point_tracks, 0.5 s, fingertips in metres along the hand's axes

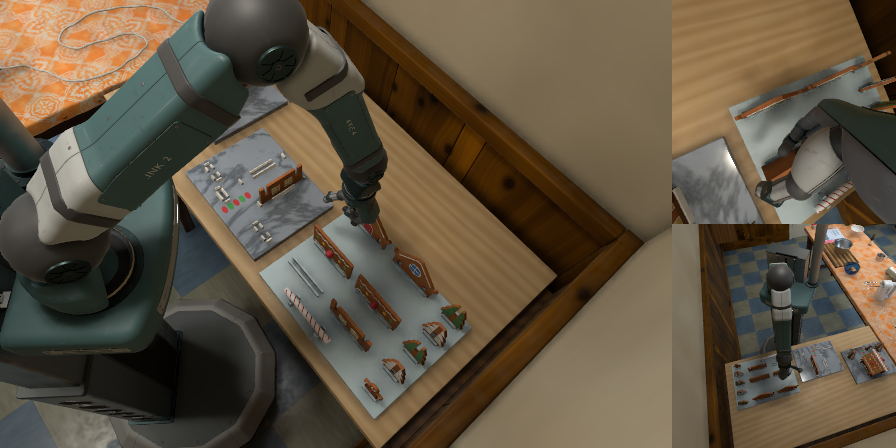R 11 -29 980, -59 10 80, 68 60 42, 24, tips 15 8 124, 20 49 107, 6 44 68. Base. Camera 998, 8 -45 -89
0: (376.9, 202.0, 0.884)
1: (333.2, 203.4, 0.971)
2: (346.9, 215.8, 0.989)
3 thumb: (0.015, 0.008, 0.124)
4 index: (0.020, 0.049, 0.107)
5 middle: (0.006, 0.044, 0.068)
base: (0.000, 0.000, 0.000)

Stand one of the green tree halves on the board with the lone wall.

0: (443.1, 233.6, 0.863)
1: (390.2, 250.0, 0.935)
2: (404.9, 255.0, 0.959)
3 thumb: (0.016, 0.008, 0.125)
4 index: (0.019, 0.050, 0.107)
5 middle: (0.006, 0.044, 0.069)
